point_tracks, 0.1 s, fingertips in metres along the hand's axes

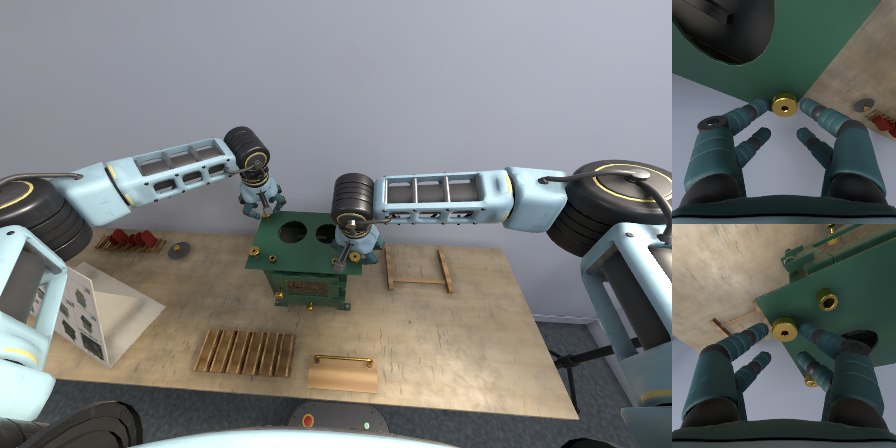R 53 63 574, 12 44 89, -90 -33 28, 31, tips 18 -24 131, 19 24 131, -19 23 131, -19 -23 131. L -196 -46 663, -11 44 89, -91 32 -27, 31, tips 19 24 131, 19 -23 131, -19 -23 131, -19 23 131. Base. Camera 782, 0 -64 -77
0: (355.0, 227.8, 0.467)
1: (367.2, 253.2, 0.566)
2: (347.3, 245.4, 0.581)
3 thumb: (0.018, -0.024, 0.131)
4 index: (0.019, 0.024, 0.131)
5 middle: (-0.019, 0.023, 0.131)
6 ring: (-0.019, -0.023, 0.131)
10: (255.8, 180.5, 0.556)
11: (254.7, 209.3, 0.656)
12: (273.0, 203.6, 0.670)
13 thumb: (0.019, 0.024, 0.131)
14 index: (0.019, -0.023, 0.131)
15 middle: (-0.019, -0.023, 0.131)
16 ring: (-0.019, 0.023, 0.131)
base: (0.000, 0.000, 0.000)

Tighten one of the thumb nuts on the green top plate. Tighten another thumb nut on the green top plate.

0: (354.7, 227.6, 0.468)
1: (365.5, 252.7, 0.568)
2: (349.2, 245.9, 0.580)
3 thumb: (0.018, -0.020, 0.131)
4 index: (0.019, 0.019, 0.131)
5 middle: (-0.019, 0.019, 0.131)
6 ring: (-0.019, -0.018, 0.131)
10: (255.5, 180.6, 0.555)
11: (256.5, 208.7, 0.658)
12: (271.4, 204.4, 0.668)
13 thumb: (0.019, 0.019, 0.131)
14 index: (0.019, -0.018, 0.131)
15 middle: (-0.019, -0.019, 0.131)
16 ring: (-0.019, 0.019, 0.131)
